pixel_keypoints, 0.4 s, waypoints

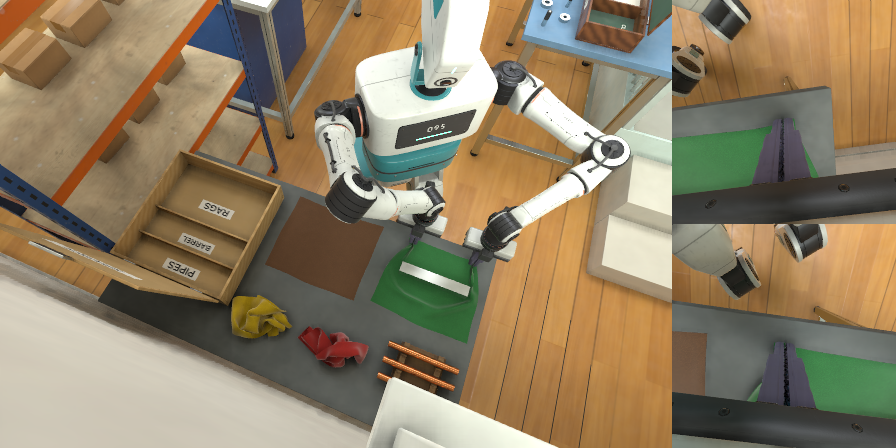R 248 48 1253, 2 41 91, 92 34 -18, 2. L 425 115 1220, 2 41 91, 93 34 -18, 2. Base. Camera 1983, -2 -41 -91

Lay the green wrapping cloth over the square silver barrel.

R584497493575519493579521495 L649532495639554497634552495
